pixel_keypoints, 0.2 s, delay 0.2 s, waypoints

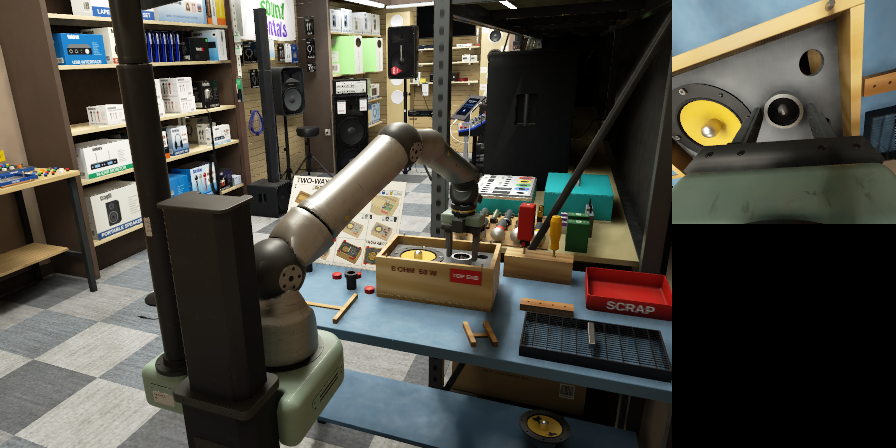R 355 86 1436, 4 95 30, 83 14 -54, 63. Base. Camera 655, -4 -95 -31

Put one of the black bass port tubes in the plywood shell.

R609463505595520505622527506 B500500501
